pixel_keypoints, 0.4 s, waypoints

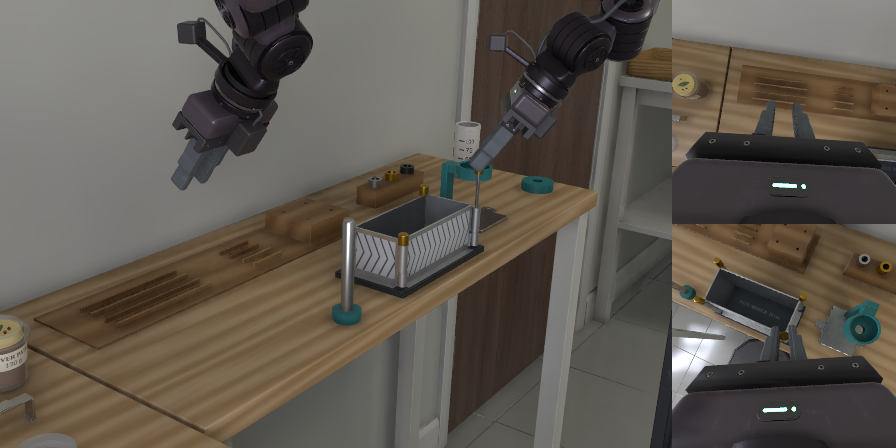R 206 -92 1320, -58 73 36, 16 -34 93, 13. L -168 -58 1082, -49 65 58, 57 -27 78, 24. Base. Camera 503, 2 -94 -34

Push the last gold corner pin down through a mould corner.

R696336507641435511641429502 L400313500 B500500500
